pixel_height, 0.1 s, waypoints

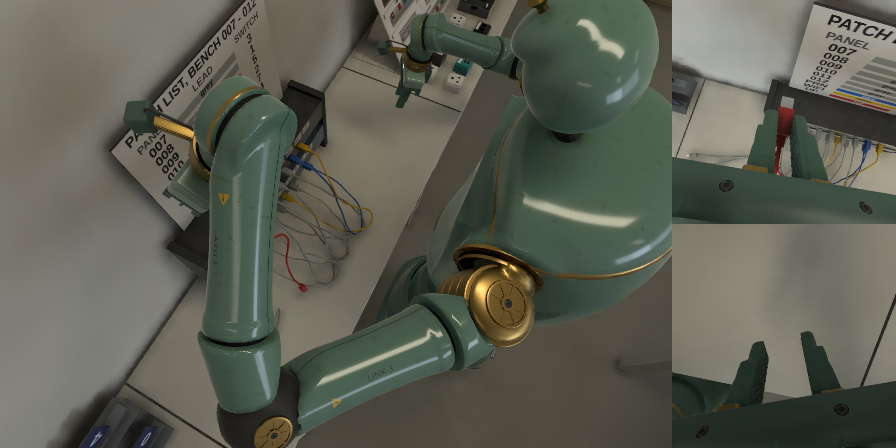R 158 842 748, -17 98 1, 5 0 100, 33. L -203 465 269, -56 81 19, 40 6 91, 14. Base. Camera 998, -2 91 41, 100 2 0

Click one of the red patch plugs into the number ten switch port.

R399097155500500501500 L191183533500500500486
